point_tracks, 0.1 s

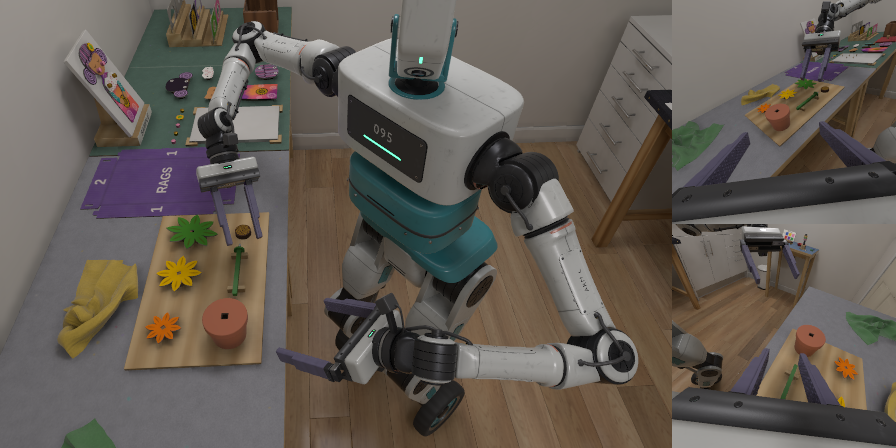R -201 27 1112, 26 96 -9, -93 22 -30, 54. L -49 190 923, -75 -3 66, 57 -53 63, 128. Base. Camera 966, 0 -69 -72
0: (229.5, 182.8, 1.123)
1: (259.2, 231.5, 1.123)
2: (225.8, 239.3, 1.101)
10: (360.0, 340.3, 0.844)
11: (331.7, 302.4, 0.969)
12: (281.8, 356.3, 0.876)
base: (0.000, 0.000, 0.000)

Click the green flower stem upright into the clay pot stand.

0: (231.2, 188.4, 1.144)
1: (254.9, 238.7, 1.144)
2: (224.6, 243.7, 1.131)
10: (329.5, 342.9, 0.863)
11: (310.4, 302.7, 0.989)
12: (255.3, 353.6, 0.904)
